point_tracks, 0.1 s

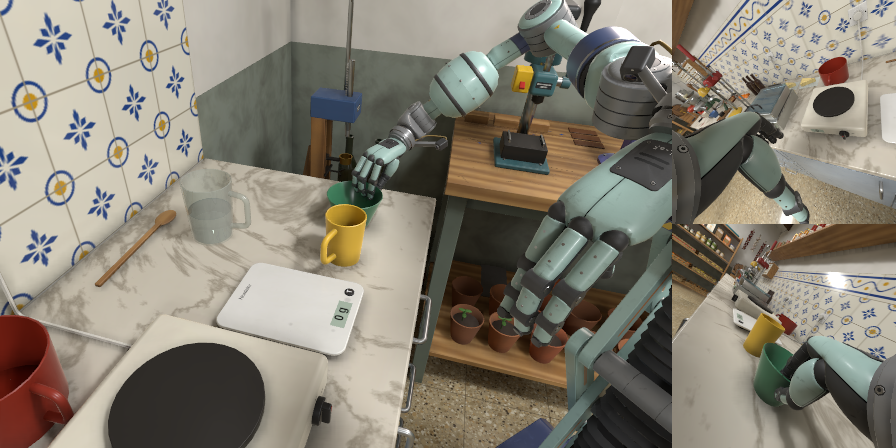R 79 -69 1018, -34 90 26, -62 -1 -78, 0, tips 15 39 124, 21 51 125, 4 53 125, -13 60 121. L 192 53 375, -5 83 56, 87 -25 43, 96, tips 15 12 123, 21 -106 124, 4 -106 125, -13 -107 122. Camera 567, 5 -82 -56
0: (389.1, 143.1, 0.988)
1: (371.8, 193.1, 1.026)
2: (366.9, 192.5, 1.011)
3: (0.015, 0.039, 0.124)
4: (0.021, 0.051, 0.125)
5: (0.004, 0.053, 0.125)
6: (-0.013, 0.060, 0.121)
10: (620.4, 156.8, 0.307)
11: (603.9, 266.4, 0.400)
12: (514.9, 308.9, 0.350)
13: (0.015, 0.012, 0.123)
14: (0.021, -0.106, 0.124)
15: (0.004, -0.106, 0.125)
16: (-0.013, -0.107, 0.122)

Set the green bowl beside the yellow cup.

0: (389.1, 143.1, 0.987)
1: (371.8, 193.1, 1.026)
2: (366.9, 192.5, 1.010)
3: (0.017, 0.057, 0.116)
4: (0.020, 0.040, 0.120)
5: (0.004, 0.047, 0.122)
6: (-0.012, 0.058, 0.120)
10: (620.7, 157.1, 0.307)
11: (604.0, 266.6, 0.400)
12: (514.9, 309.2, 0.350)
